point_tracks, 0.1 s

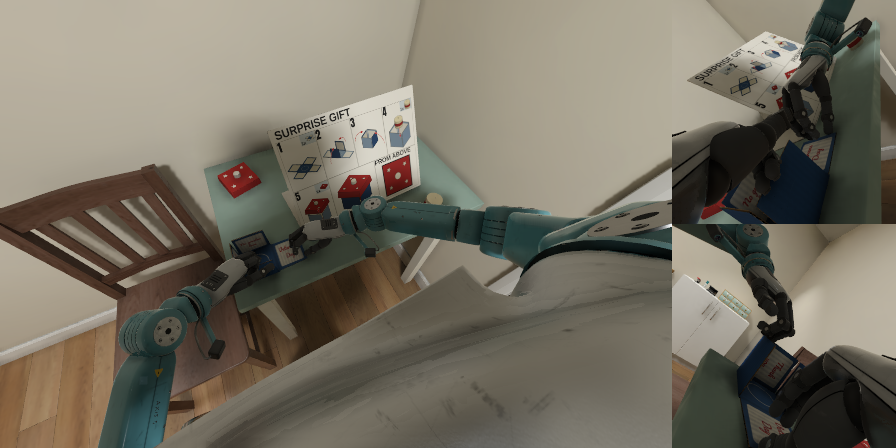R -93 72 667, -55 58 60, -82 -26 -51, 18, tips 13 28 125, 21 61 125, 4 61 125. L -204 132 588, 12 28 95, -38 90 -21, 0, tips 64 -96 80, 22 -62 93, 5 -62 97. Base. Camera 627, 0 -55 -84
0: (324.0, 224.1, 0.595)
1: (306.7, 251.2, 0.676)
2: (294.0, 248.3, 0.657)
3: (0.013, 0.028, 0.125)
4: (0.021, 0.061, 0.125)
5: (0.004, 0.061, 0.125)
10: (220.8, 274.6, 0.474)
11: (247.1, 282.6, 0.586)
12: (251.0, 274.6, 0.590)
13: (0.064, -0.096, 0.080)
14: (0.022, -0.062, 0.093)
15: (0.005, -0.062, 0.097)
base: (0.000, 0.000, 0.000)

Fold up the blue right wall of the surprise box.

0: (322.1, 221.1, 0.582)
1: (301.9, 248.6, 0.659)
2: (294.0, 246.8, 0.647)
3: (0.015, 0.035, 0.124)
10: (222.5, 275.7, 0.480)
11: (248.1, 284.5, 0.592)
12: (251.9, 276.5, 0.596)
13: (0.065, -0.095, 0.080)
14: (0.022, -0.062, 0.092)
15: (0.005, -0.063, 0.100)
